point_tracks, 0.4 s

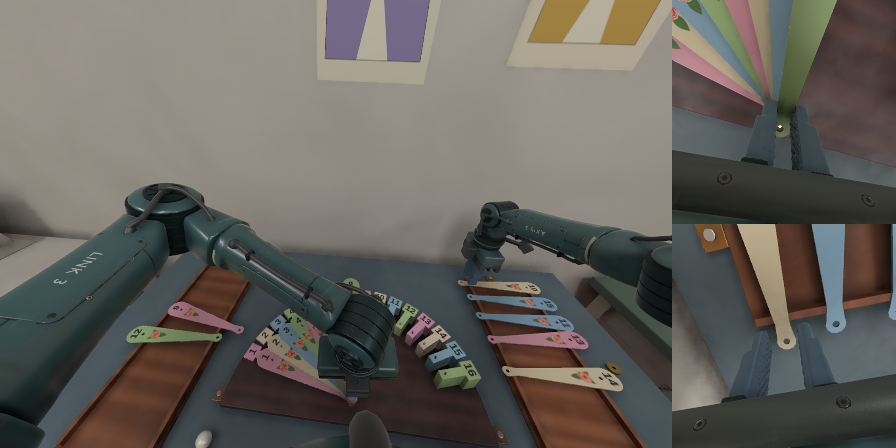R 387 150 645, 0 83 56, -10 56 -83, 25. L 31 268 401, 1 71 70, 100 1 -2, 14. Base. Camera 535, 0 -83 -56
0: (484.6, 242.7, 0.578)
1: (466.3, 269.6, 0.664)
2: (472.4, 281.2, 0.627)
10: (356.3, 351.7, 0.317)
11: (361.8, 372.7, 0.401)
12: (342.9, 372.2, 0.401)
base: (0.000, 0.000, 0.000)

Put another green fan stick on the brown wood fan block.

0: (484.6, 242.6, 0.578)
1: (466.3, 269.5, 0.664)
2: (472.5, 281.1, 0.627)
10: (355.9, 354.9, 0.320)
11: (357.7, 374.4, 0.405)
12: (346.6, 374.0, 0.405)
